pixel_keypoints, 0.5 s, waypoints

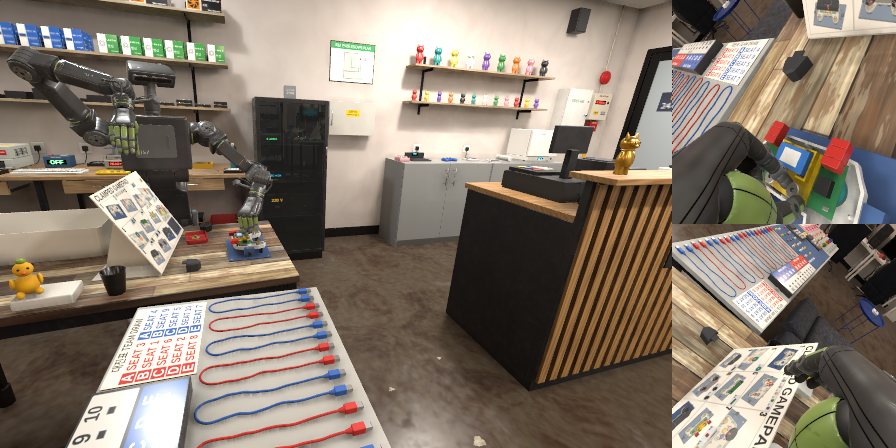R -715 -264 1105, -4 95 32, 41 31 -86, 96, tips 15 -12 123, 21 106 124, 4 106 125, -13 107 122, -28 104 102. L -345 31 1225, -3 94 34, 25 -32 91, 1, tips 18 -36 124, 16 -59 125, 7 -44 65, -10 -41 57, -22 -41 52. Base. Camera 1244, 4 -95 -32

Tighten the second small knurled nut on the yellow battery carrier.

R292333500300384500295390500 L410466501413508506411513496t500502500i500497500m500500502r500500501l500500501 B500500500
